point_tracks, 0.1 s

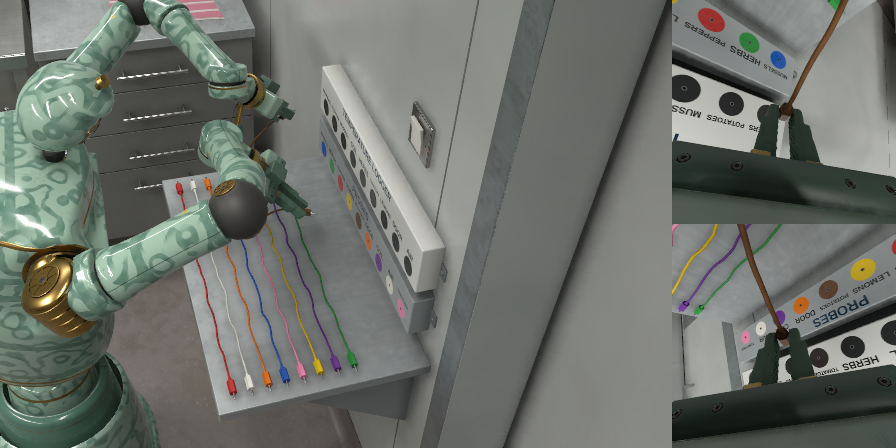R -72 -32 1592, 69 56 46, 17 -74 65, 13. L -112 -245 1756, 49 17 86, -69 -52 50, 13. Base. Camera 1269, 5 -72 -69
0: (254.1, 171.4, 1.537)
1: (296.9, 213.3, 1.582)
2: (300.2, 201.0, 1.603)
10: (252.5, 93.7, 1.653)
11: (279.0, 107.3, 1.764)
12: (289.1, 114.2, 1.748)
base: (0.000, 0.000, 0.000)

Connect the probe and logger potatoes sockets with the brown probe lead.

0: (261.5, 176.3, 1.565)
1: (305.0, 209.6, 1.625)
2: (305.2, 202.2, 1.638)
10: (254.5, 95.8, 1.648)
11: (287.2, 113.6, 1.749)
12: (292.2, 118.2, 1.737)
